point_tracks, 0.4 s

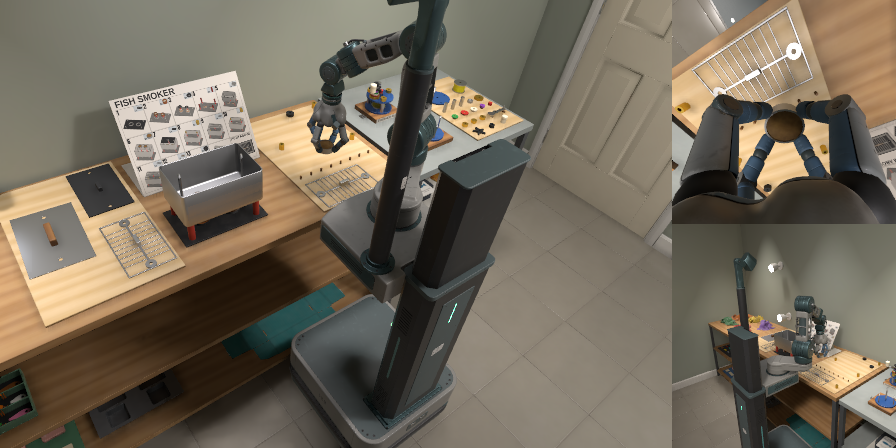R -32 -261 1617, -11 70 70, -81 -47 34, 48, tips 0 -34 156, 35 0 157, 0 33 157, -32 0 157. Base. Camera 1063, 9 -73 -68
0: (329.0, 110.6, 1.533)
1: (333.7, 146.8, 1.606)
2: (316.8, 138.2, 1.629)
3: (0.000, -0.034, 0.156)
4: (0.035, 0.000, 0.157)
5: (0.000, 0.033, 0.157)
6: (-0.032, 0.000, 0.157)
base: (0.000, 0.000, 0.000)

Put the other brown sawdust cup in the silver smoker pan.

0: (302.5, 107.6, 1.463)
1: (306.9, 143.8, 1.542)
2: (292.0, 137.7, 1.554)
3: (0.000, -0.024, 0.153)
4: (0.016, 0.000, 0.150)
5: (0.000, 0.014, 0.150)
6: (-0.012, 0.000, 0.150)
